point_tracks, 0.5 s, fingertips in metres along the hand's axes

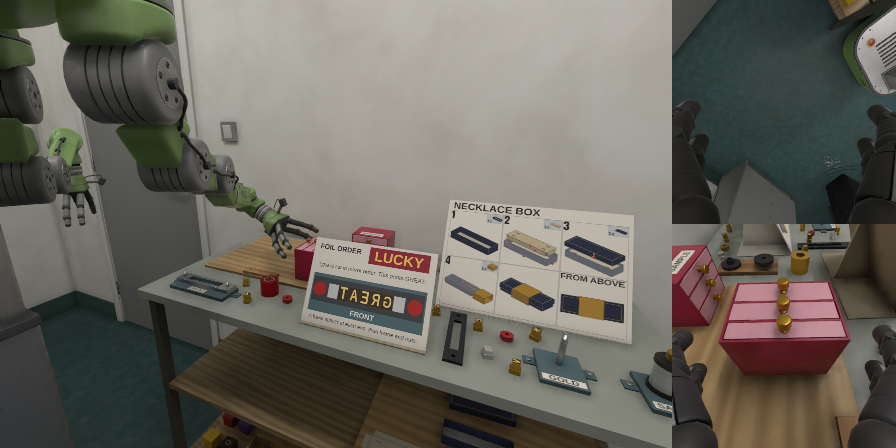R -108 62 1030, 79 59 -19, -40 25 -88, 126, tips 18 -89 137, 18 87 138, -18 89 137, -18 -87 138. L -877 -21 1106, 0 96 28, 43 26 -87, 126, tips 18 84 140, 18 -84 141, -18 -84 141, -18 84 141. Base. Camera 456, 1 -96 -28
0: (273.4, 220.6, 1.053)
1: (311.9, 235.9, 1.094)
2: (289.4, 249.8, 0.966)
3 thumb: (0.018, -0.089, 0.137)
4 index: (0.018, 0.087, 0.138)
5 middle: (-0.018, 0.089, 0.137)
6 ring: (-0.018, -0.087, 0.138)
10: (73.2, 182.4, 1.072)
11: (75.3, 222.4, 1.042)
12: (86.2, 212.2, 1.169)
13 thumb: (0.018, 0.084, 0.140)
14 index: (0.018, -0.084, 0.141)
15 middle: (-0.018, -0.084, 0.141)
16 ring: (-0.018, 0.084, 0.141)
base: (0.000, 0.000, 0.000)

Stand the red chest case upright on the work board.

0: (281.3, 226.9, 1.045)
1: (319.8, 242.0, 1.087)
2: (298.2, 256.9, 0.958)
3 thumb: (0.018, -0.080, 0.143)
4 index: (0.018, 0.076, 0.145)
5 middle: (-0.018, 0.077, 0.145)
6 ring: (-0.018, -0.076, 0.145)
10: (73.2, 182.3, 1.071)
11: (75.2, 222.3, 1.042)
12: (86.2, 212.1, 1.168)
15 middle: (-0.018, -0.085, 0.140)
16 ring: (-0.018, 0.085, 0.140)
